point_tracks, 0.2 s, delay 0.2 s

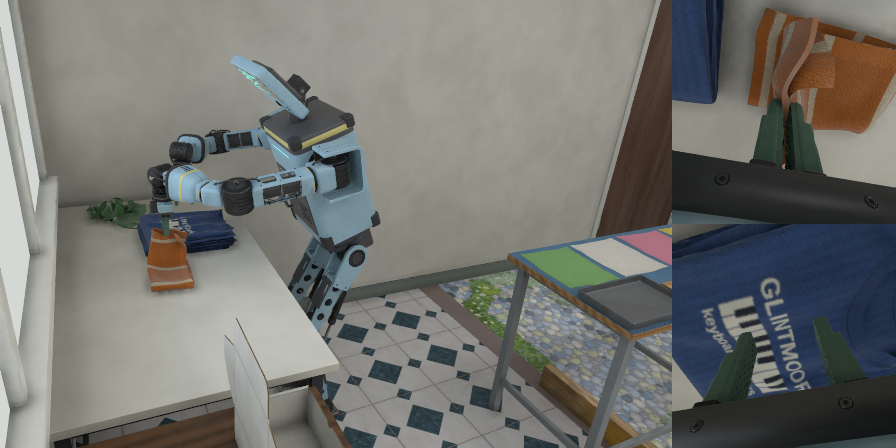R -606 -90 2158, -6 91 40, 91 -12 40, 50. L -595 26 1892, -6 91 41, 38 40 -84, 5. Base. Camera 1769, 6 -91 -40
0: (181.7, 171.9, 2.110)
1: (174.3, 201.4, 2.144)
2: (192.3, 199.6, 2.173)
10: (162.6, 198.5, 1.843)
11: (165.5, 231.9, 1.881)
12: (164.7, 229.0, 1.902)
base: (0.000, 0.000, 0.000)

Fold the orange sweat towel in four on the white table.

0: (181.6, 172.0, 2.110)
1: (174.3, 201.5, 2.144)
2: (192.3, 199.7, 2.173)
10: (162.9, 209.3, 1.885)
11: (165.8, 241.7, 1.922)
12: (165.1, 239.5, 1.939)
